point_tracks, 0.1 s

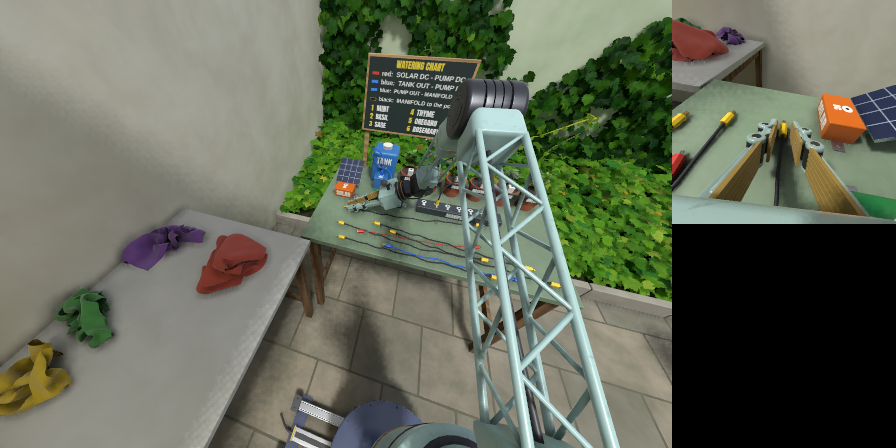R 83 -95 1127, -82 21 53, 25 -71 66, 26. Base. Camera 782, 0 -69 -73
0: (373.4, 197.7, 1.064)
1: (350.7, 207.2, 1.112)
2: (352.5, 201.2, 1.143)
base: (0.000, 0.000, 0.000)

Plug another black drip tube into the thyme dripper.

0: (373.3, 197.7, 1.064)
1: (351.2, 205.4, 1.121)
2: (352.0, 202.8, 1.134)
